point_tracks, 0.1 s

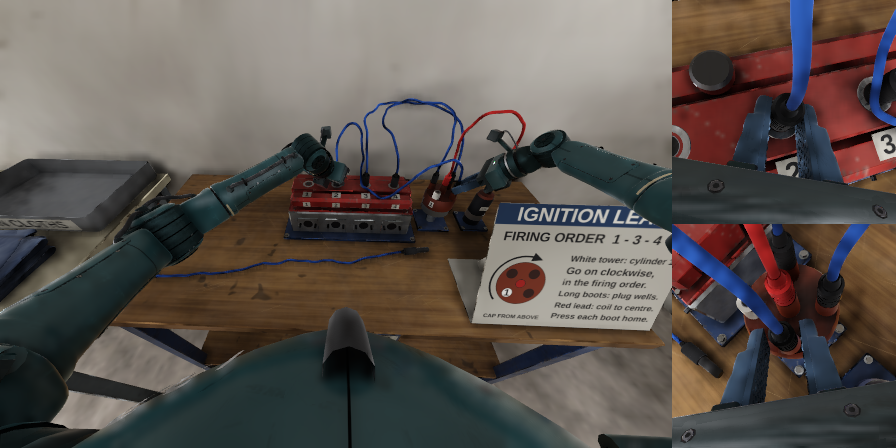R 359 -107 653, -50 26 83, 61 -58 55, 25. L 1 -134 680, 29 9 95, 89 35 -30, 20. Base. Head 2 47. Camera 573, 0 -69 -73
0: (504.5, 167.2, 0.554)
1: (455.8, 190.0, 0.641)
2: (460.5, 182.5, 0.666)
10: (321.8, 165.5, 0.566)
11: (341.4, 180.7, 0.674)
12: (329.7, 176.9, 0.686)
base: (0.000, 0.000, 0.000)
head: (0.039, 0.812)

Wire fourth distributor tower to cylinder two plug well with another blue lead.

0: (504.9, 167.2, 0.554)
1: (456.0, 190.1, 0.640)
2: (460.7, 182.5, 0.665)
10: (322.1, 165.7, 0.565)
11: (338.5, 180.6, 0.676)
12: (332.5, 178.6, 0.682)
head: (0.040, 0.812)
